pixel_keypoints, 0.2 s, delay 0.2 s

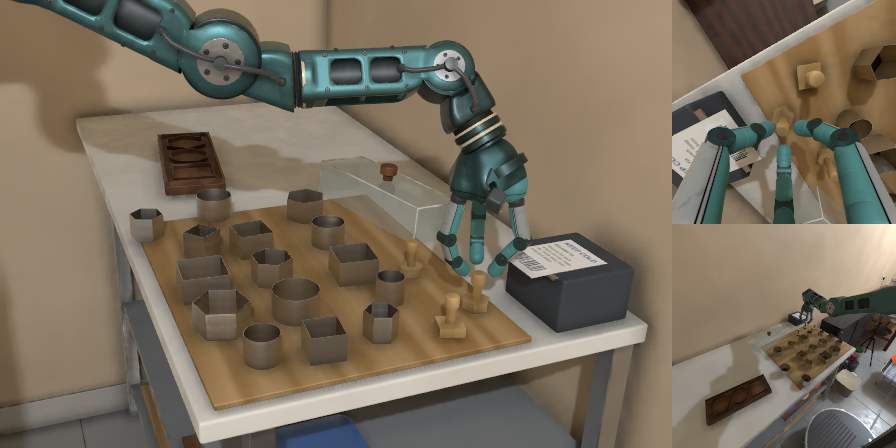R 181 47 1052, -2 91 41, -83 -25 50, 27, tips 0 -22 152, 19 11 153, -19 11 153. Camera 541, 2 -91 -40

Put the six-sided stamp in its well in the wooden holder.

R649442507651577511629567503t500508500i493496500m508495500
